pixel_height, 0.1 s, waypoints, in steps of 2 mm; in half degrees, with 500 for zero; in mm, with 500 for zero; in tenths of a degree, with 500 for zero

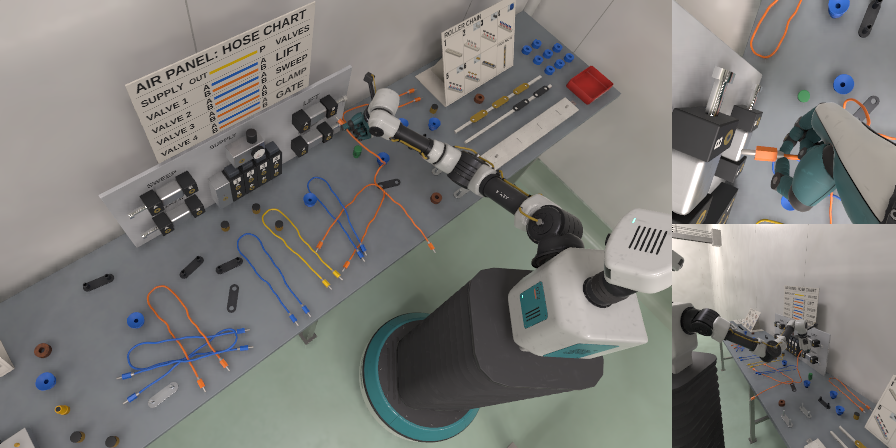R 163 1224 920, -76 64 -8, 55 71 43, 0, tips 17 34 106, 19 51 108, 7 45 63, -10 43 55, -22 42 51. Base. Camera 2301, 10 90 43, 99 -11 0

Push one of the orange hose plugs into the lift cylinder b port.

R342129535500500500500t501505497i502490494m500500500r500500501l500500500 B499500501
